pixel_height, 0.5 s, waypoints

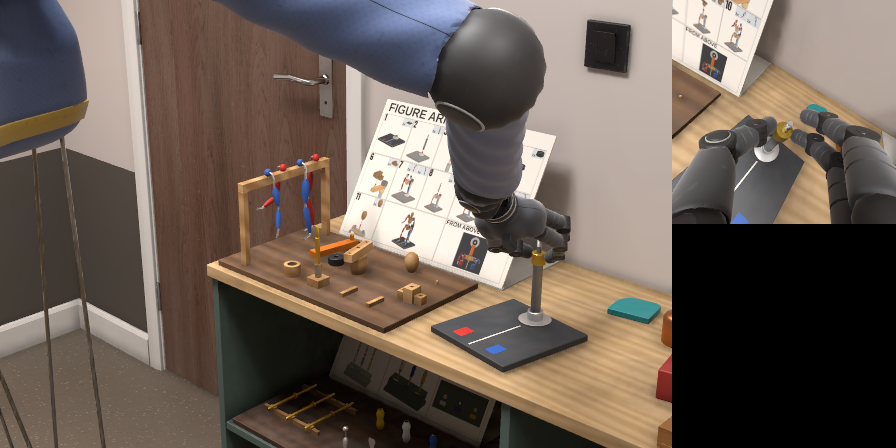R 326 677 1670, 45 63 63, 89 -27 -37, 23, tips 0 -21 178, 15 30 178, -15 20 179. Base. Camera 825, 0 35 94, 100 1 0

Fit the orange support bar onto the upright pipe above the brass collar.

R534234175499500499518t500489499i500504500m500509500 B500500500
